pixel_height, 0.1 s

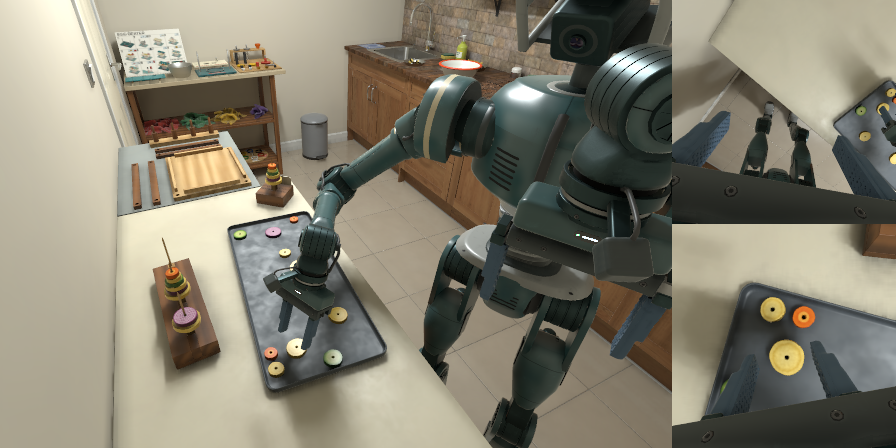R -84 634 510, -24 93 -28, -76 0 65, 56. L 211 286 257, 0 100 0, -80 0 60, 110. Base. Camera 690, 0 57 82, 100 0 0

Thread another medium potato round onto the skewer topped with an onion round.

R295341032500500500497 L549311403
